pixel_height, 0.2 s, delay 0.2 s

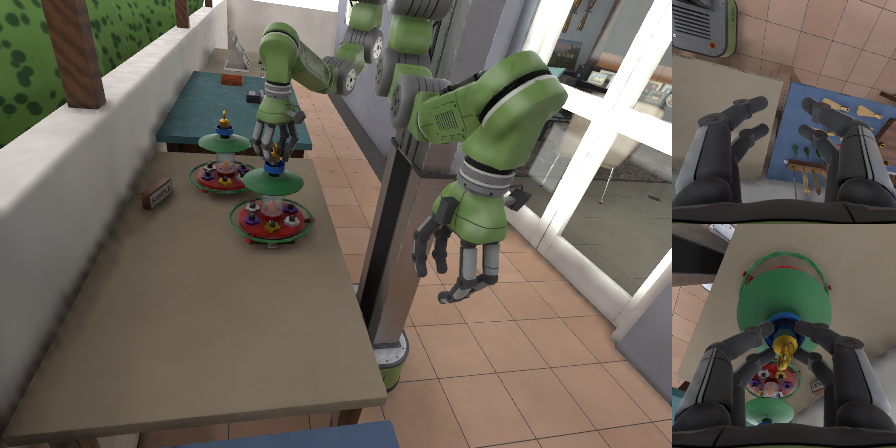R -105 379 869, 0 100 0, -66 0 -75, 22, tips 18 -18 147, 18 19 147, -18 18 147, -18 -19 146. L 199 327 394, 0 100 0, 39 0 -92, 36, tips 18 26 147, 18 -26 147, -18 -26 147, -18 26 147. Base. Camera 611, 7 54 84, 99 -13 0

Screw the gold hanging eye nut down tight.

R274155233500395500497t500501500i500498500m500499500r500502500 L443278283t500500500i500500500m500500500r500500500 B500500500
